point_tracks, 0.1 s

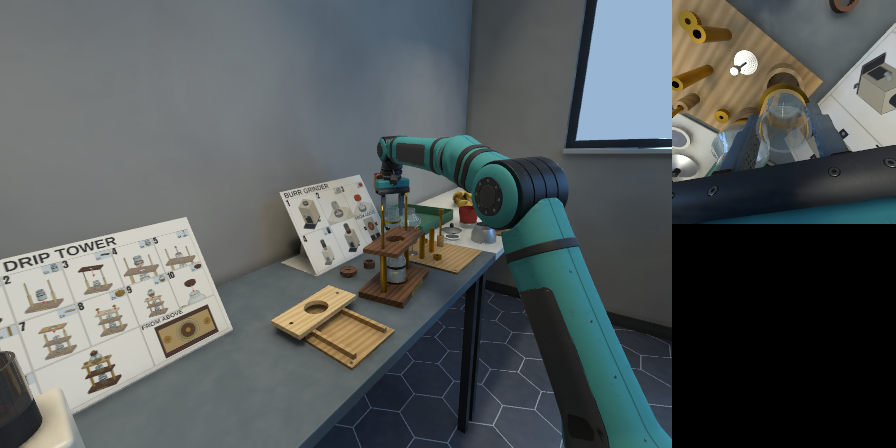R 203 -41 1103, 6 95 29, -99 10 -11, 49. Camera 443, -6 -96 -29
0: (391.1, 178.4, 1.068)
1: (400.7, 210.8, 1.106)
2: (382.1, 212.6, 1.099)

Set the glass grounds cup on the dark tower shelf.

0: (388.5, 159.0, 1.025)
1: (397.5, 193.4, 1.064)
2: (380.9, 195.2, 1.054)
